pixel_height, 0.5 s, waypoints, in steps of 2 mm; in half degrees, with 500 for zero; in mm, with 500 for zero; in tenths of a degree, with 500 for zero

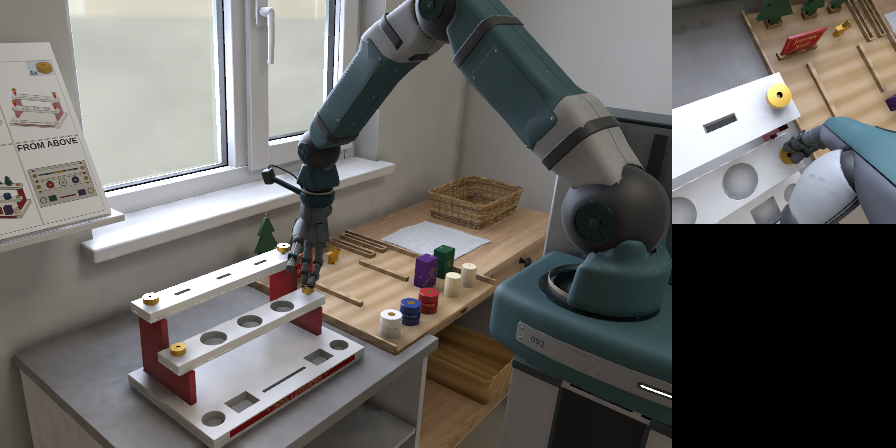R -51 473 1004, -22 81 -55, 26 59 76, 96, tips 15 -12 123, 24 108 124, 6 103 126. Base. Camera 1439, 1 35 94, 100 -3 0

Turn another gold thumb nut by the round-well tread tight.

R286268479497627500500t500500500i500498501m500516497 B500500500
